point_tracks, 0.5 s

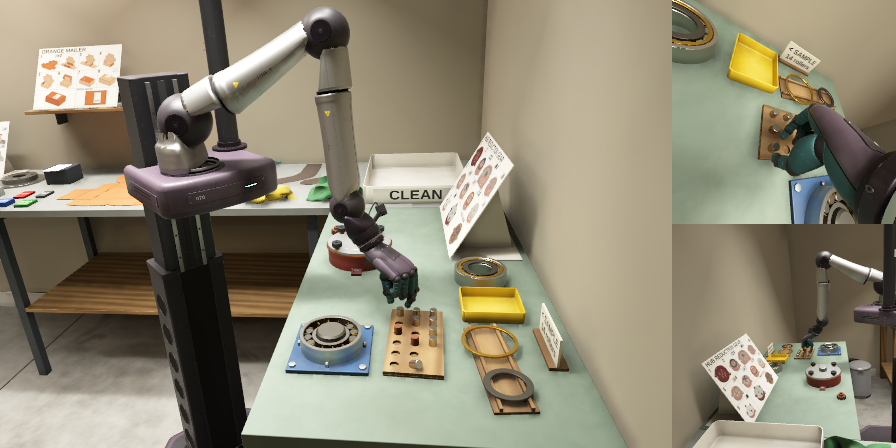R 139 167 1092, 6 93 37, 84 16 -52, 13, tips 15 27 125, 15 67 125, 6 43 74, -10 40 66, -22 39 60. Base. Camera 1461, -6 -93 -37
0: (397.9, 249.3, 1.047)
1: (391.6, 297.3, 1.100)
2: (405.3, 300.9, 1.083)
3: (0.015, 0.027, 0.125)
4: (0.015, 0.067, 0.125)
5: (0.006, 0.043, 0.074)
6: (-0.010, 0.040, 0.066)
7: (-0.022, 0.039, 0.060)
base: (0.000, 0.000, 0.000)

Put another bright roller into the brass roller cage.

0: (398.6, 254.8, 1.052)
1: (394.0, 302.7, 1.102)
2: (404.5, 305.5, 1.089)
3: (0.015, 0.033, 0.125)
4: (0.015, 0.062, 0.125)
6: (-0.010, 0.041, 0.066)
7: (-0.021, 0.039, 0.059)
